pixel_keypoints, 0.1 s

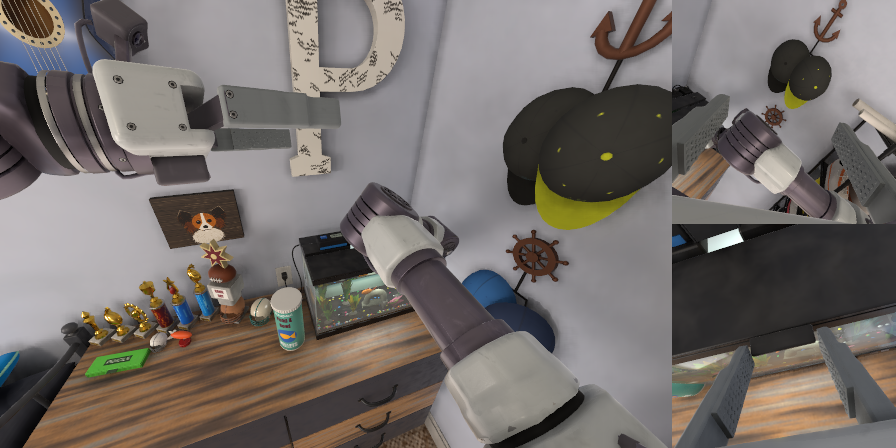R 176 154 780, -22 29 93, 95 -15 27, 62. L -40 -100 237, 84 -20 51, 54 13 -83, 104. Camera 828, 0 -87 -49

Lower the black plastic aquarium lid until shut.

R565557505537568503561560506 L324355513
